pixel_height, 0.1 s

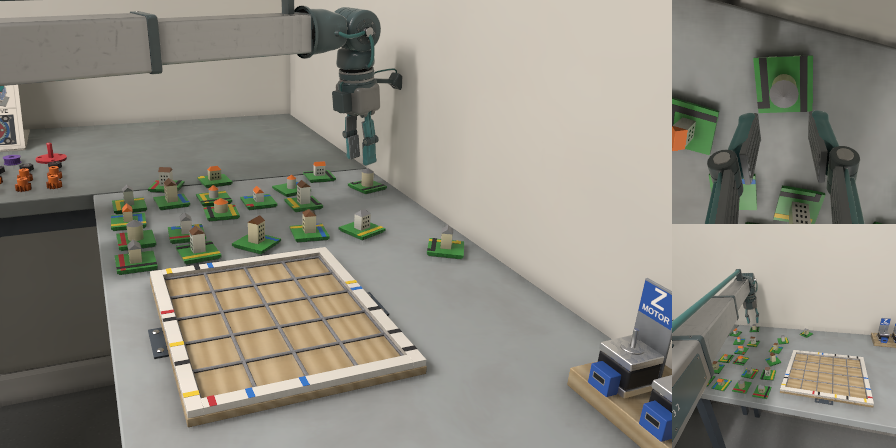R 55 330 1164, 9 99 8, 60 1 -80, 36. Base. Camera 404, 1 38 93, 100 -2 0

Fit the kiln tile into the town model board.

R363157063 B500500500
